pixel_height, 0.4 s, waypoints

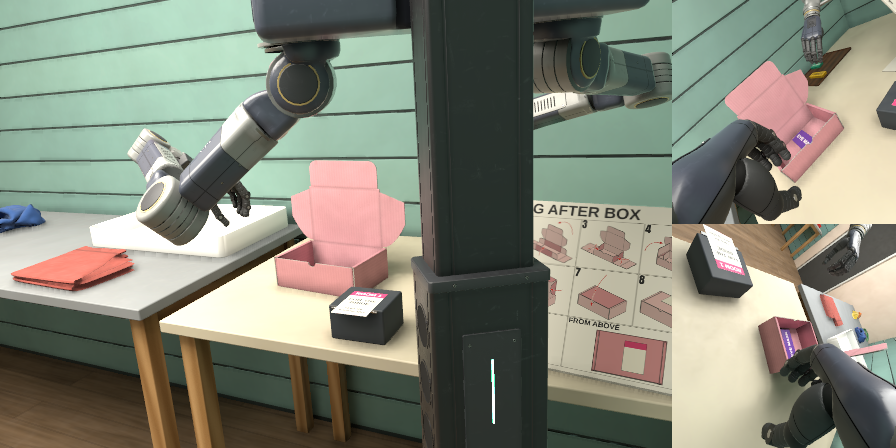R 242 348 1363, -4 96 28, -99 -1 -10, 62, tips 15 8 124, 21 85 125, 4 85 126, -12 86 122, -28 88 109. L -255 297 1286, 23 97 9, -78 24 -58, 35, tips 15 -22 124, 21 -72 125, 4 -72 125, -12 -72 121, -27 -74 109. Base. Camera 532, -2 25 97, 100 8 0

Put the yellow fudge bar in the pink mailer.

R492214148497530499499t500500499i500500500m500500500r500500500l500500500 L234215235500500500501t500500500i500500500m500500500r500500500l500500500 B500500500
